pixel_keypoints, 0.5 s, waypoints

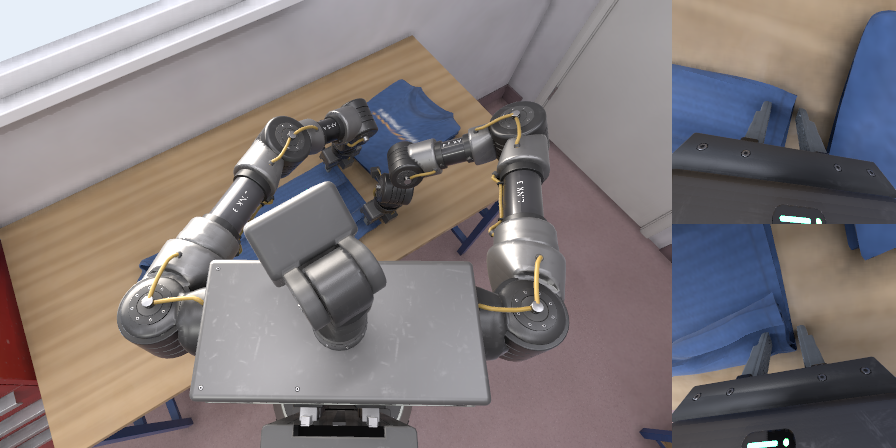R 111 -19 1107, -15 31 94, 84 -46 28, 37. L -5 -182 1182, -19 23 95, 84 -46 28, 35. Base. Camera 1021, -2 -41 -91

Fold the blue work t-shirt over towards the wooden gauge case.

R548467505 L505388505 B500500500
